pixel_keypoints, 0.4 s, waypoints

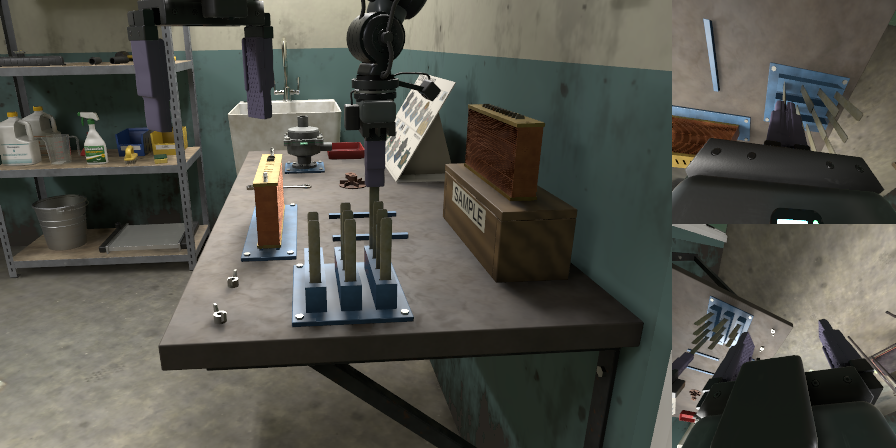R -113 -104 488, 2 95 33, -73 24 -64, 94. L 61 -72 839, 2 94 33, 6 33 -94, 2. Base. Camera 374, -2 -95 -33

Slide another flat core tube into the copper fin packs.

R363127501 L518253523518372520517368525 B500500500
